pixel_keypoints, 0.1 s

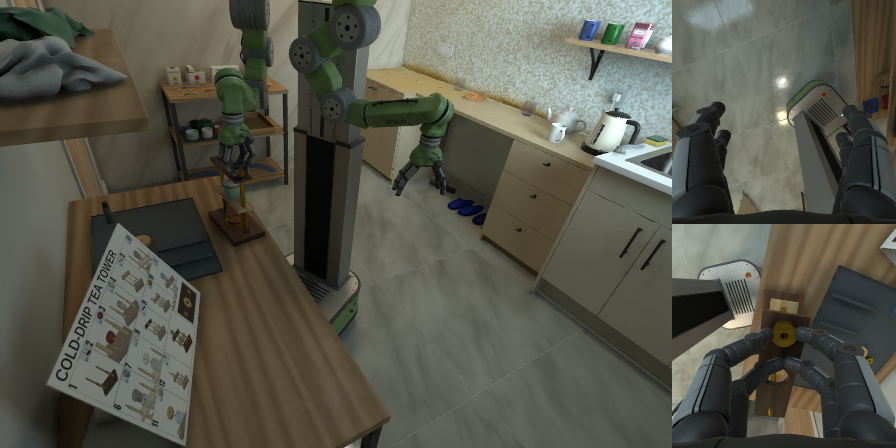R -311 -173 1148, -8 82 57, -67 38 -64, 21, tips 18 -18 146, 18 19 146, -18 6 141, -18 -6 142. L 265 -112 1166, -7 82 57, -98 4 -17, 126, tips 18 74 147, 18 -74 147, -18 -74 147, -18 74 147. Base. Camera 791, 7 -82 -57

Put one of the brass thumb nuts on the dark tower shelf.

R398362500404415496397418503t500499500i500501500m500501500r500499500 L589394500
